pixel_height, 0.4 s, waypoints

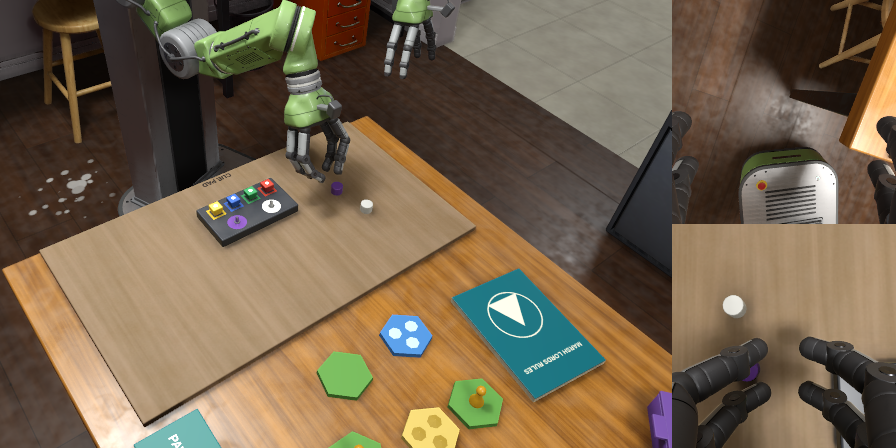R 32 744 866, 26 90 -34, -79 0 -62, 22, tips 18 -19 147, 18 19 147, -18 18 147, -18 -18 147. L 222 733 1236, 9 97 -23, -54 -15 -83, 126, tips 18 74 147, 18 -74 147, -18 -74 147, -18 74 147. Camera 832, 5 71 70, 100 -7 0

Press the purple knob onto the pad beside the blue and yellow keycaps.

R342172072501500500499t500500500i500499500m500500500r500500500 L410061099
